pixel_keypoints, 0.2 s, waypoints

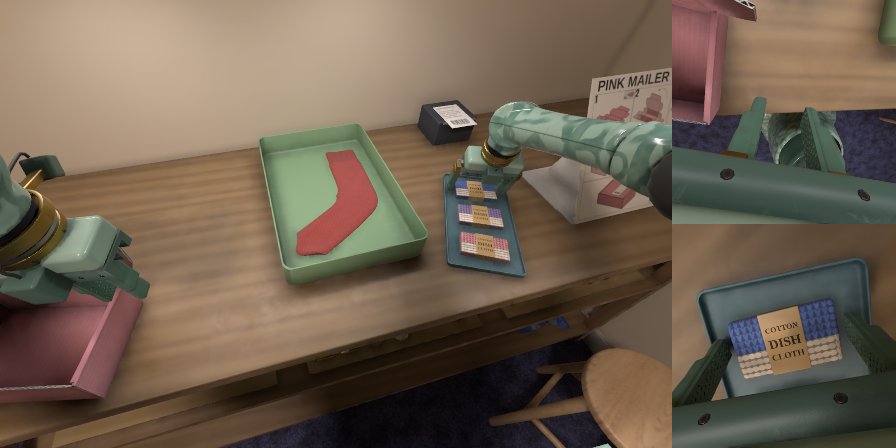R 339 -88 742, 5 45 89, 98 13 -12, 108. L -265 81 376, 9 55 83, 99 -10 -4, 34. Base. Head -11 48. Camera 1319, 0 -66 -75

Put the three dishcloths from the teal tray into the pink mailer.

R658397500616441498660448502 L199523502 B500499500
